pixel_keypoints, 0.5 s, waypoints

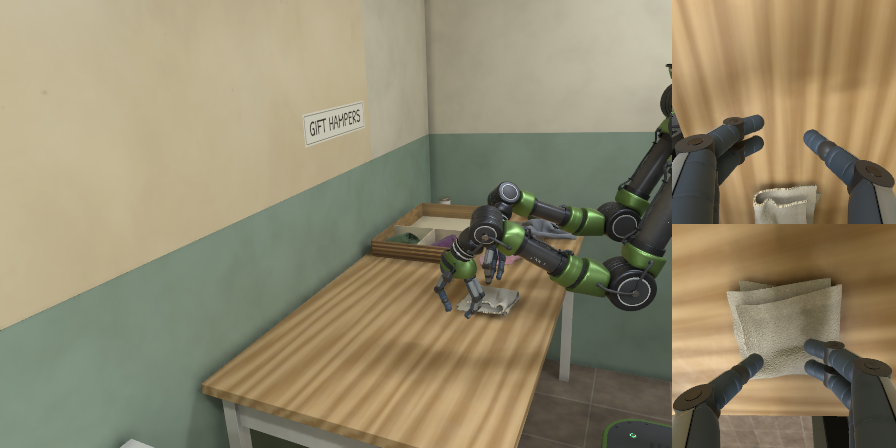R 452 152 1544, 0 98 18, 56 -15 82, 40, tips 0 -29 146, 12 28 147, -12 28 146. L 306 210 1326, 8 95 29, -79 -11 60, 39, tips 0 28 145, 12 -28 147, -12 -27 146. Base. Camera 1500, -8 -95 -29

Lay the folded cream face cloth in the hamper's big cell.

R663511534656572529662569524t500500499i500500500m500500500 L620557500611621498631628502t500500500i500500500m500500500
